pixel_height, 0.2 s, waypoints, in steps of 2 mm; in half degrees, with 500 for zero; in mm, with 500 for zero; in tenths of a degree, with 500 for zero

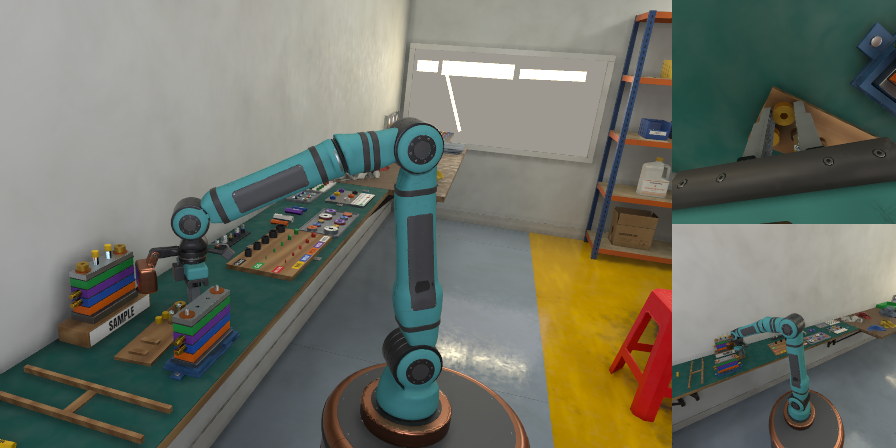R -308 618 1134, 0 100 0, 46 0 -89, 25. Base. Camera 1442, 2 32 95, 100 -6 0

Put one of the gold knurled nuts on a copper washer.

R193294427500486500475 B500500500
